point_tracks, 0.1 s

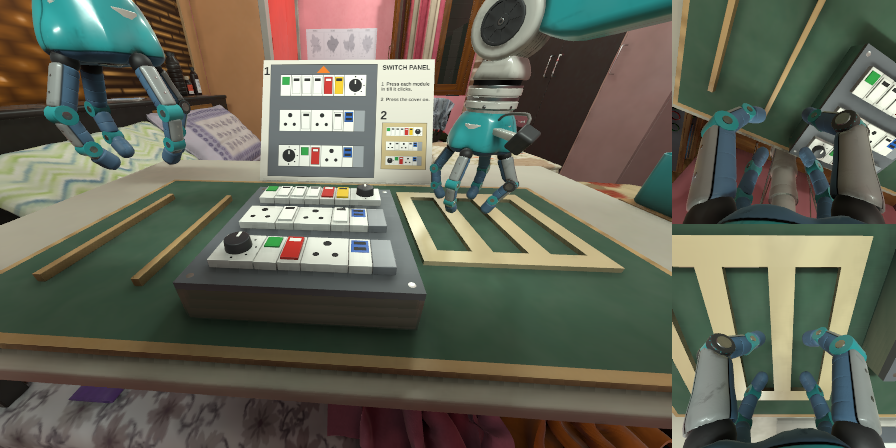R 201 -41 381, 0 86 51, -66 -38 64, 57, tips 0 -35 123, 35 0 123, 0 35 123, -35 0 123. L -203 -80 256, -1 87 49, 36 -46 81, 55, tips 0 34 123, 34 0 123, 0 -34 123, -34 0 123. Camera 210, 0 -87 -50
0: (485.9, 114.9, 0.321)
1: (487.5, 205.4, 0.357)
2: (438.8, 190.2, 0.406)
3: (0.000, -0.035, 0.123)
4: (0.035, 0.000, 0.123)
5: (0.000, 0.035, 0.123)
6: (-0.035, 0.000, 0.123)
10: (89.5, -1.7, 0.197)
11: (176.5, 141.7, 0.287)
12: (104.6, 156.0, 0.225)
13: (0.000, 0.034, 0.123)
14: (0.034, 0.000, 0.123)
15: (0.000, -0.034, 0.123)
16: (-0.034, 0.000, 0.123)

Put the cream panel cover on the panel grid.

0: (486.1, 115.3, 0.321)
1: (487.9, 205.7, 0.357)
2: (438.9, 190.4, 0.407)
10: (82.7, -0.2, 0.200)
11: (169.9, 141.2, 0.290)
12: (97.5, 155.2, 0.228)
14: (0.035, 0.000, 0.123)
15: (0.000, -0.035, 0.123)
16: (-0.035, 0.000, 0.124)
